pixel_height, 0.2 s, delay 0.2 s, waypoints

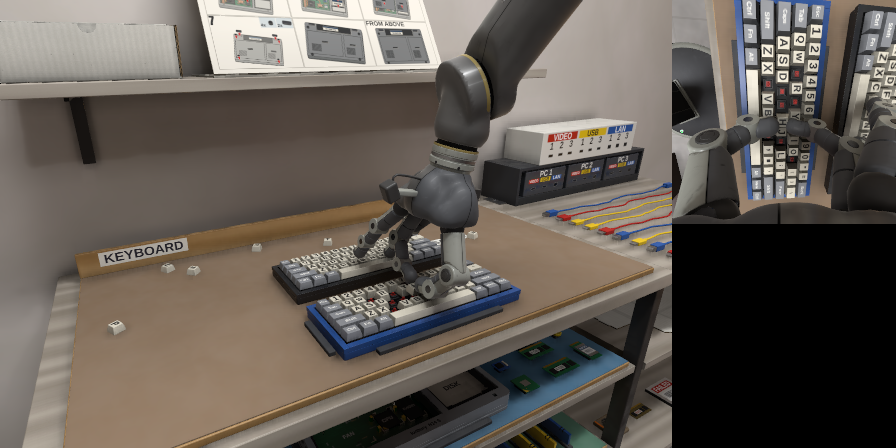R 108 299 553, -23 97 -3, -44 -8 90, 8, tips 0 -18 158, 30 111 167, 0 13 160, -30 110 167. Base. Camera 352, -1 35 94, 100 2 0

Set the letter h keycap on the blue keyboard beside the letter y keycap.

R413286050500500500503t500498500i500500500m500502500r500500500 B500500500
